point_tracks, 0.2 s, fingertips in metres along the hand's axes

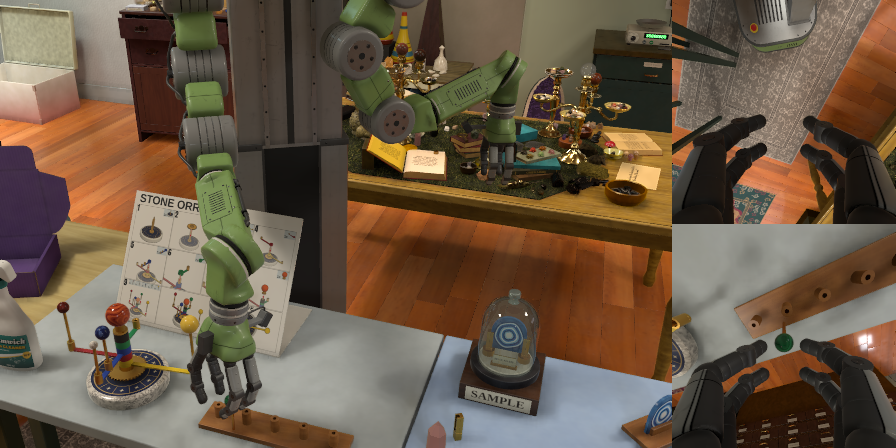R -184 282 1100, -12 93 34, 76 30 -57, 36, tips 18 -26 146, 18 26 147, -18 26 146, -18 -26 147. L 382 -119 1645, 0 89 46, -2 -46 89, 40, tips 18 28 147, 18 -28 147, -18 -28 147, -18 28 146. Base. Camera 847, 0 -89 -46
0: (226.0, 332.4, 1.059)
1: (210.0, 390.0, 1.116)
2: (232.9, 405.6, 1.084)
3 thumb: (0.018, -0.026, 0.146)
4 index: (0.018, 0.026, 0.147)
5 middle: (-0.018, 0.026, 0.146)
6 ring: (-0.018, -0.026, 0.147)
10: (498.9, 126.4, 1.590)
11: (490.5, 168.8, 1.672)
12: (496.1, 178.7, 1.618)
13 thumb: (0.018, 0.028, 0.147)
14 index: (0.018, -0.028, 0.147)
15 middle: (-0.018, -0.028, 0.147)
16 ring: (-0.018, 0.028, 0.146)
base: (0.000, 0.000, 0.000)

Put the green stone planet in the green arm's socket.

0: (226.3, 335.7, 1.062)
1: (210.3, 393.1, 1.119)
2: (233.2, 408.6, 1.087)
4 index: (0.018, 0.025, 0.147)
10: (498.8, 126.4, 1.590)
11: (490.4, 168.8, 1.672)
12: (496.0, 178.7, 1.619)
14 index: (0.018, -0.028, 0.146)
15 middle: (-0.018, -0.028, 0.146)
